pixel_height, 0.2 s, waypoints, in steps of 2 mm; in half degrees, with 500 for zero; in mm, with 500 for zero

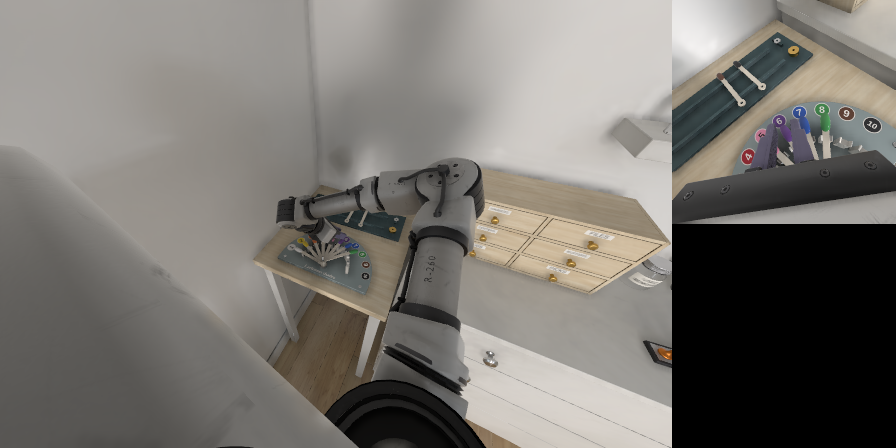R 12 535 510, 57 72 39, 56 0 -83, 19. Camera 1417, 0 70 72, 100 0 0

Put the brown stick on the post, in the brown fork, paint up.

R344220441500474501500
